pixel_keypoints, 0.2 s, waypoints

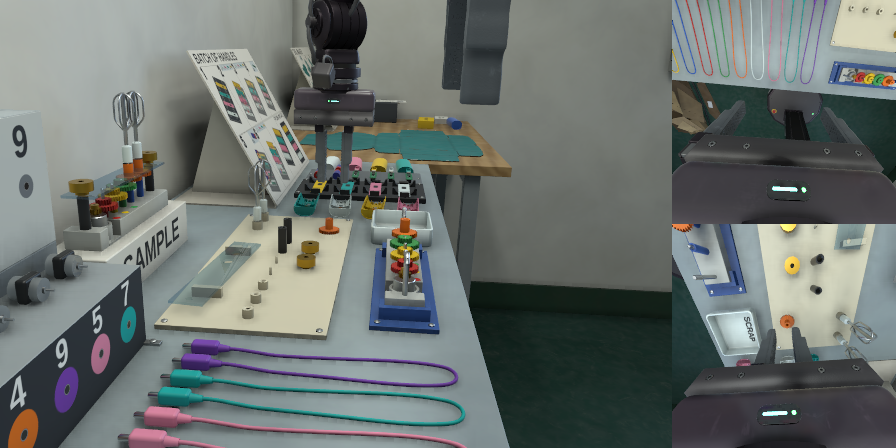R -4 -74 871, -3 96 29, -99 -5 9, 22. L 84 -94 382, -2 96 29, 9 -29 95, 110. Base. Camera 1082, 2 -96 -29

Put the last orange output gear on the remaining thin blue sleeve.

R493339525505461524477458524 L647076497619273498644289498 B500500500
